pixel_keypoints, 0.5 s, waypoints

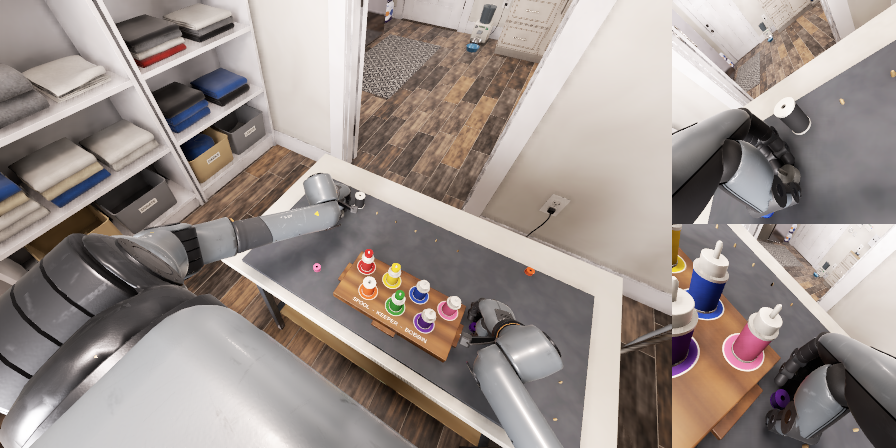R 333 246 685, 0 61 79, 32 -75 58, 28, tips 17 25 124, 26 69 125, 6 69 125, -13 40 67. L 15 -39 904, 0 60 80, -35 75 -56, 20, tips 17 -28 123, 25 -64 125, 6 -64 124, -13 -40 67. Camera 724, 0 -61 -80

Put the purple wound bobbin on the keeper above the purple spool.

R659623500637668497637635503t500499500i500500500m500500499r500500500 L504436489502481495505472485t501492498i500506499m500503499r500500497
